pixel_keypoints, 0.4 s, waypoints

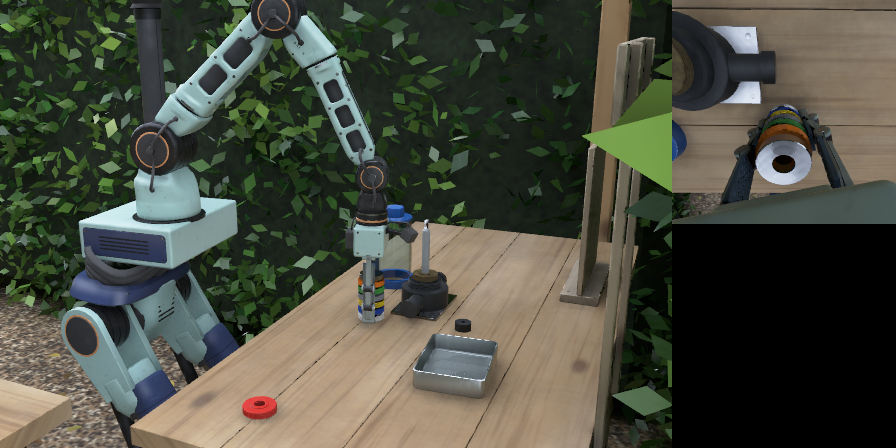R 72 172 1489, 0 96 27, -18 26 -95, 51. Base. Camera 1344, -1 -96 -26

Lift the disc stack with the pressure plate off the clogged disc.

R534542500536612507530637493
